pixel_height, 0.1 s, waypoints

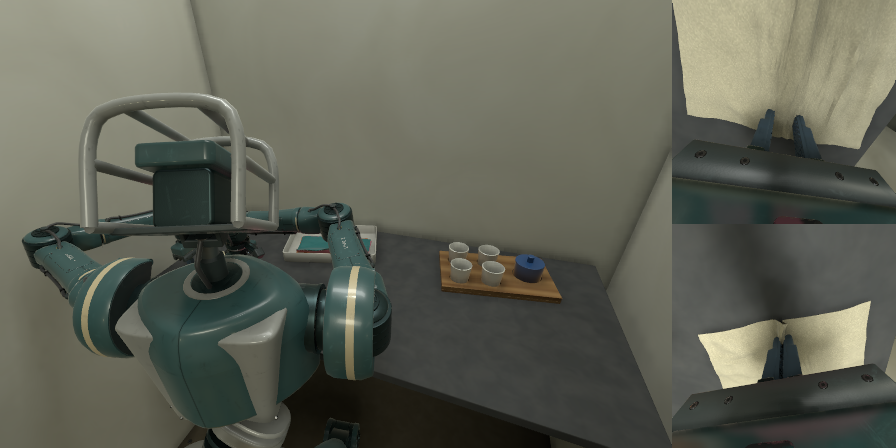R -312 622 778, -1 100 0, -36 0 -93, 2. L -489 621 849, 0 100 0, -37 0 -93, 26. Base. Camera 635, -3 49 87, 100 6 0

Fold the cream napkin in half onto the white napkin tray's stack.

R246281011500500499499 L198268017500500500514 B500500500
